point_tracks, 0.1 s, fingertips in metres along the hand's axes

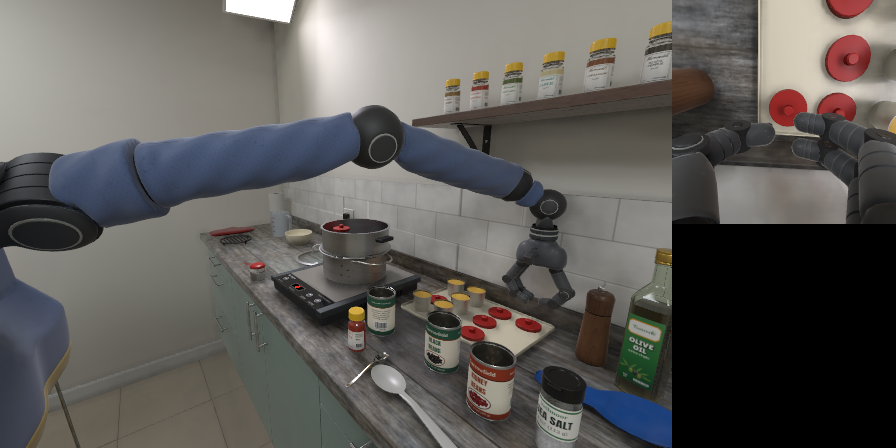R 529 210 803, 3 97 22, -55 -17 82, 18, tips 0 -21 159, 15 19 160, -15 20 160. Base. Camera 468, -3 -98 -22
0: (539.2, 259.0, 0.776)
1: (541.6, 304.5, 0.787)
2: (526.0, 299.0, 0.818)
3 thumb: (0.000, -0.021, 0.159)
4 index: (0.015, 0.019, 0.160)
5 middle: (-0.015, 0.020, 0.160)
base: (0.000, 0.000, 0.000)

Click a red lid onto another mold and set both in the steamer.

0: (538.4, 262.5, 0.778)
1: (540.8, 308.0, 0.788)
2: (525.2, 302.3, 0.820)
4 index: (0.015, 0.020, 0.160)
